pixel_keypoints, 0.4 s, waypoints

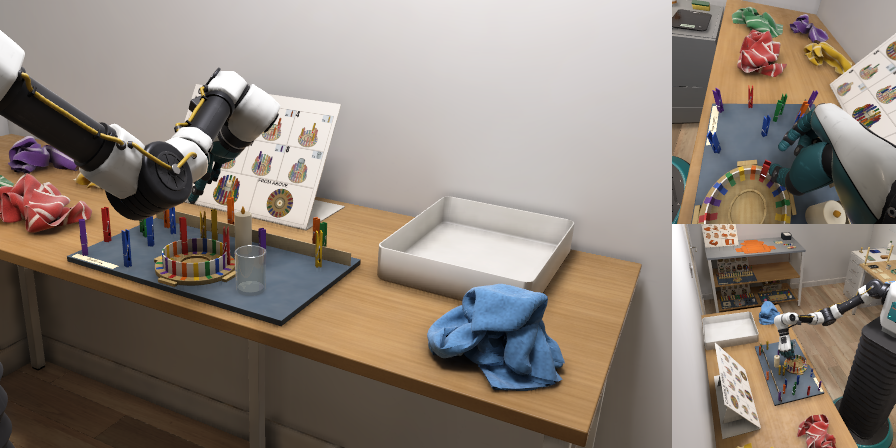R -284 -58 1363, -36 93 11, -56 -31 77, 10, tips 15 29 124, 15 64 126, 6 44 74, -10 40 66, -22 39 60. Base. Camera 586, 3 -93 -36

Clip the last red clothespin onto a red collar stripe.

R375368500358457502352452498t500500500i500500499m500500500r500500500l500500499 B482439554
